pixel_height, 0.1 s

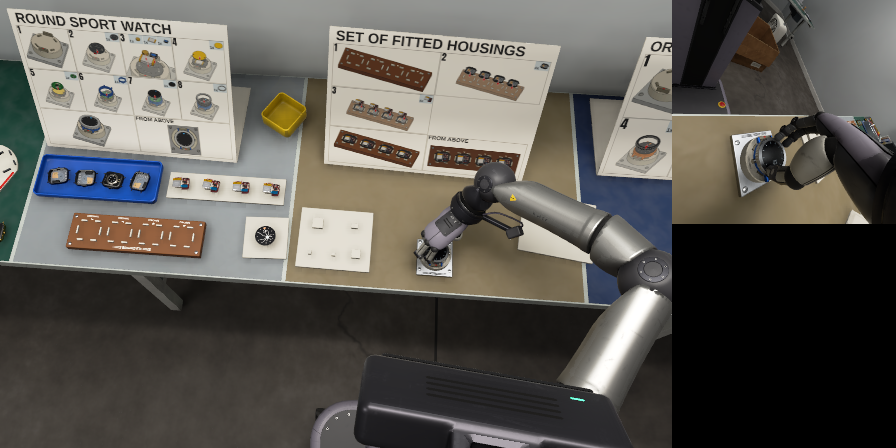R 185 1116 381, 0 100 0, -85 0 -52, 32, tips 7 18 103, 21 60 105, 5 64 105, -8 36 47. Base. Camera 1165, -1 93 36, 100 1 0

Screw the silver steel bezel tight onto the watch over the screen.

R435249046500539500485t508524493i497491498m500489496r500500500 B500500500
